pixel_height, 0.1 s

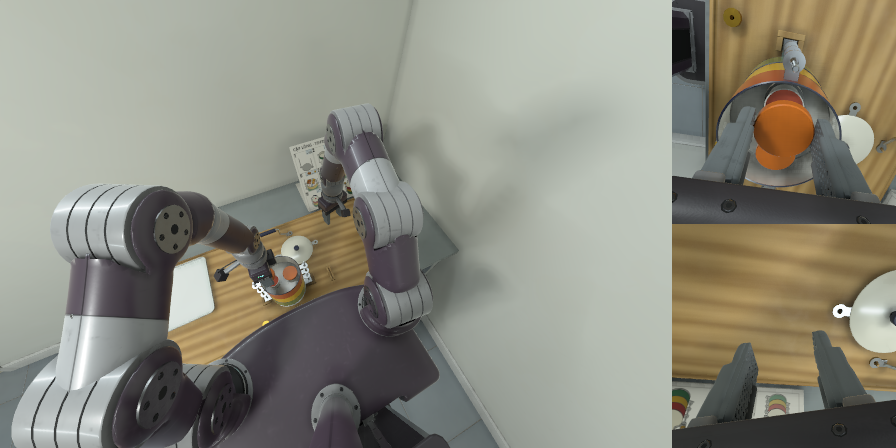R -12 729 490, 0 100 0, -77 0 -64, 49. L -213 679 242, -1 100 -1, -41 0 91, 49. Base. Camera 888, 0 85 53, 100 0 0

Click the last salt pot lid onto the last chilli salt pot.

R332215159 L269275193501499499491 B500500500
